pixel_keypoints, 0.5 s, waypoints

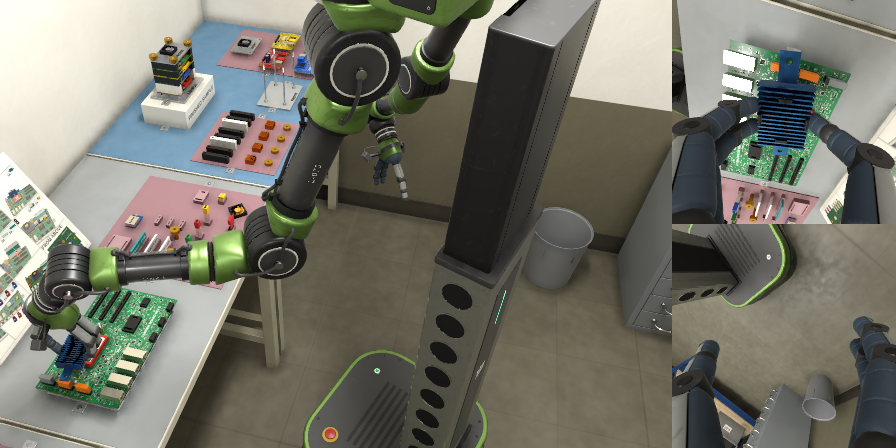R 165 -108 1838, 9 89 45, -43 -37 82, 126, tips 0 -75 146, 12 74 147, -12 74 147. L -506 240 1197, 4 72 69, -100 -3 9, 44, tips 0 30 145, 12 -31 147, -12 -31 146. Base. Camera 2000, 2 -72 -70

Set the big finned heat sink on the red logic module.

R552387500i500500500m500500500 L226607560237661557258667554t500474491i500522494m500522494 B500500500
